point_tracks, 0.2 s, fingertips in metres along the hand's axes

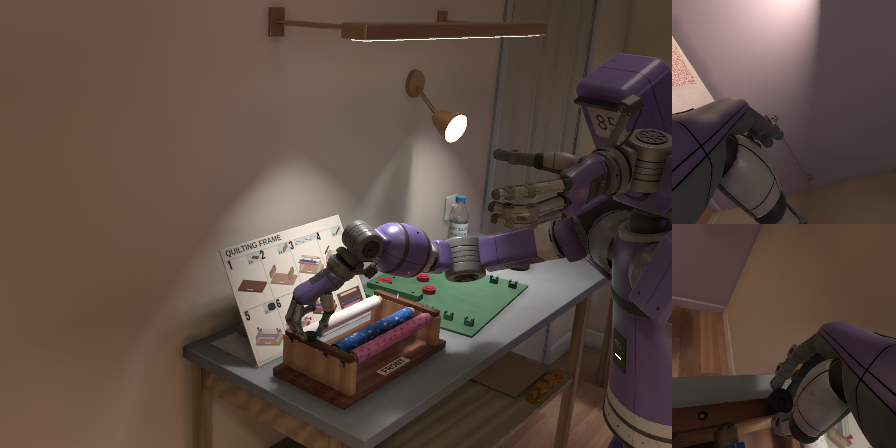R -52 228 1534, -5 95 29, -97 2 -23, 21, tips 9 29 124, 25 64 125, 5 66 125, -10 43 56. L 213 -62 939, -98 -10 18, 20 -54 82, 96, tips 15 12 123, 21 -106 124, 4 -106 125, -13 -107 122. Base. Camera 805, 4 -95 -30
0: (312.4, 278.3, 1.498)
1: (319.8, 330.9, 1.538)
2: (300.8, 332.0, 1.529)
3 thumb: (0.009, 0.029, 0.124)
4 index: (0.025, 0.064, 0.125)
5 middle: (0.005, 0.066, 0.125)
6 ring: (-0.010, 0.043, 0.056)
10: (597.6, 183.0, 0.918)
11: (501.2, 154.1, 0.986)
12: (499.8, 198.0, 0.891)
13 thumb: (0.015, 0.012, 0.123)
14 index: (0.021, -0.106, 0.124)
15 middle: (0.004, -0.106, 0.125)
16 ring: (-0.013, -0.107, 0.122)
base: (0.000, 0.000, 0.000)

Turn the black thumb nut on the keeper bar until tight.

0: (312.4, 278.3, 1.499)
1: (322.1, 330.7, 1.540)
2: (298.5, 332.1, 1.528)
3 thumb: (0.011, 0.022, 0.124)
4 index: (0.024, 0.070, 0.125)
5 middle: (0.005, 0.072, 0.125)
6 ring: (-0.010, 0.042, 0.058)
10: (597.7, 182.8, 0.918)
11: (501.2, 153.8, 0.986)
12: (499.8, 197.7, 0.892)
